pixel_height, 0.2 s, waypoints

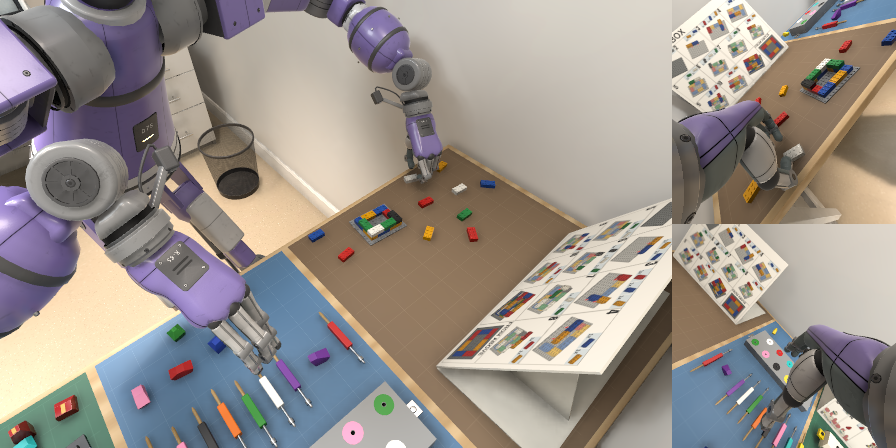R -140 430 231, 0 100 0, 85 0 -52, 96, tips 15 -12 123, 21 106 124, 4 106 125, -13 107 122. L 165 637 717, 0 100 0, -30 0 95, 16, tips 18 -25 107, 17 -69 108, 6 -43 74, -10 -40 66. Base. Camera 655, -3 75 67, 100 4 0

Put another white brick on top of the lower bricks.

R230321225 L415175009500501500501t500500500i500500500m500500499r500500500 B500500500
